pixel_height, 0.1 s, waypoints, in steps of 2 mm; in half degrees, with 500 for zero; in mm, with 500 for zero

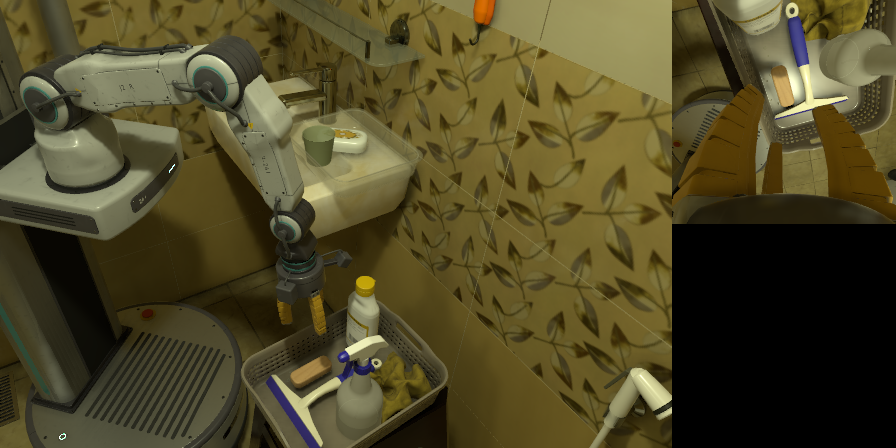R -41 815 706, 10 99 -4, 57 -9 -82, 62. Camera 1507, 1 63 78, 100 -2 0

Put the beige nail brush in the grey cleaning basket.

R307307361500499500499
